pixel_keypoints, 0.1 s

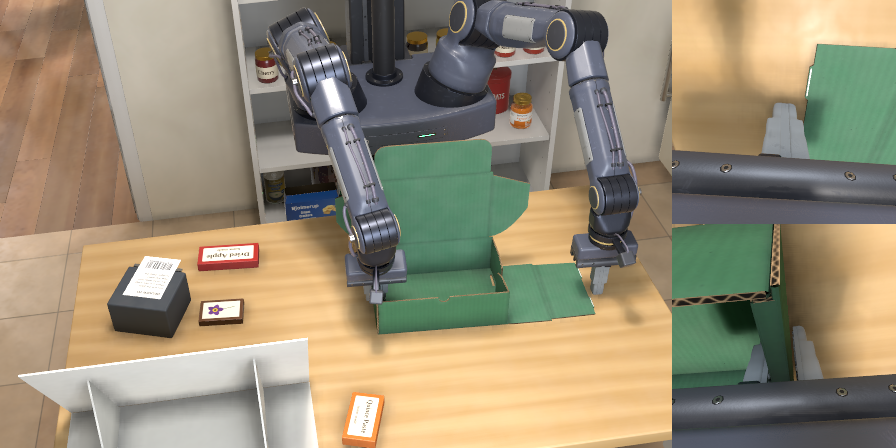R 77 134 1741, 3 54 84, -100 8 -1, 16. L 506 122 1739, 5 78 63, -100 8 -2, 0. Base. Camera 1218, -5 -78 -62

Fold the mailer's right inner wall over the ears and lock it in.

R539565504547604506529607506 L767523500753594500763593500 B500500500
